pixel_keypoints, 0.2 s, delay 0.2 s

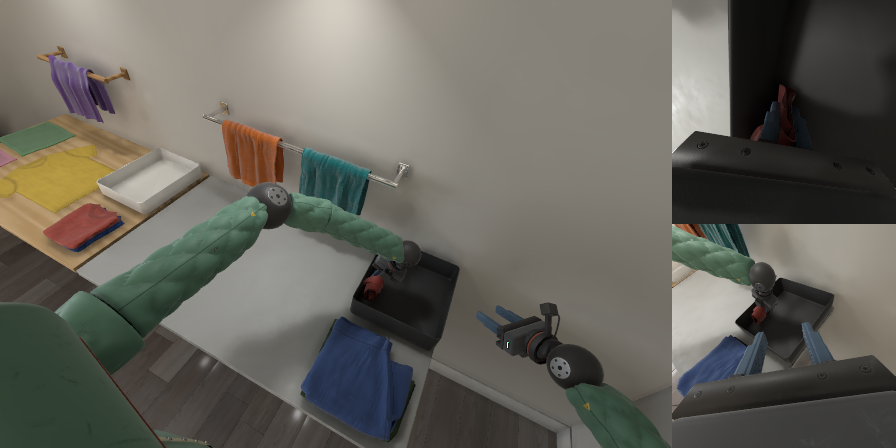R 393 228 796, -31 -24 92, 95 -16 28, 50. L 153 207 1196, -41 52 75, 79 61 1, 13. Base. Camera 1011, 9 -71 -70

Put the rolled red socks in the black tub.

R695674500 L562569503541583502537577499 B500500500
